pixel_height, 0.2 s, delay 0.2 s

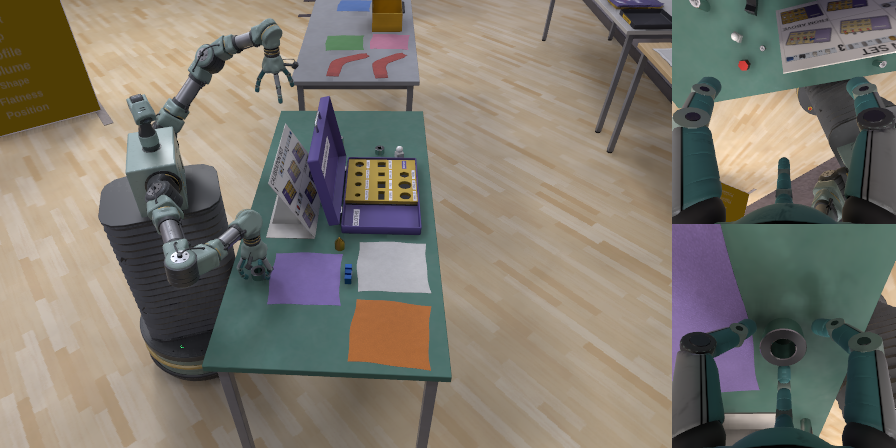R -327 1330 1278, -1 100 0, -83 0 56, 71, tips 0 -43 147, 38 22 147, -38 22 147. L -272 943 1901, 0 100 0, 27 0 -96, 142, tips 0 82 147, 71 -41 147, -71 -41 147. Base. Camera 1354, -2 66 75, 100 4 0

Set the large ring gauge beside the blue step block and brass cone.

R257271023500500500490t500505500i495497500m504497500 L276090411500500500500
